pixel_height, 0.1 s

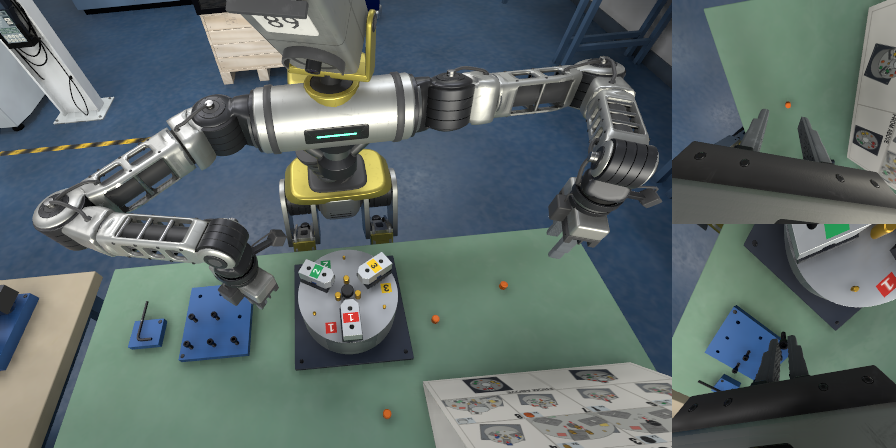R -193 626 273, -1 100 0, 84 0 -54, 12. L 392 576 356, 0 100 0, -28 0 -96, 42. Base. Camera 757, -5 81 58, 100 6 0

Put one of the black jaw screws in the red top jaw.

R271297149500463500488 L555241181500500500500 B500500500
